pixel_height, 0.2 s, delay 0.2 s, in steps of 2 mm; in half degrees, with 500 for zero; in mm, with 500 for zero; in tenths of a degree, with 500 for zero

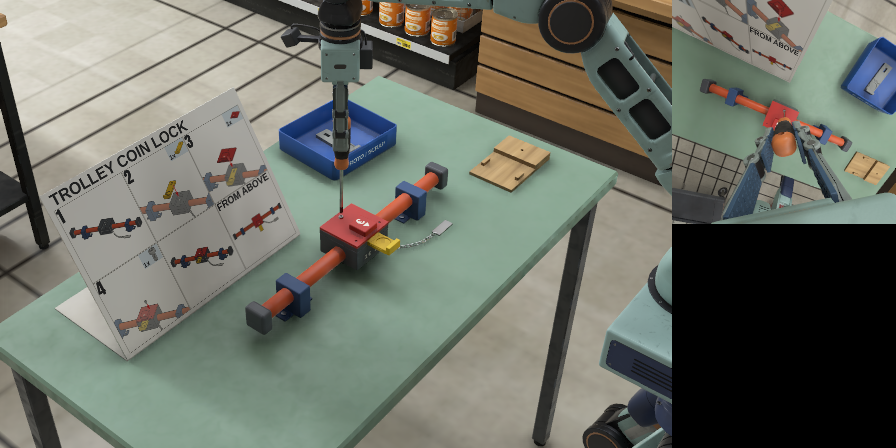R 2 905 1365, 0 100 0, 1 0 100, 31. Base. Camera 2025, 0 63 78, 100 1 0

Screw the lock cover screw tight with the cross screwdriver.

R341132560500394500490
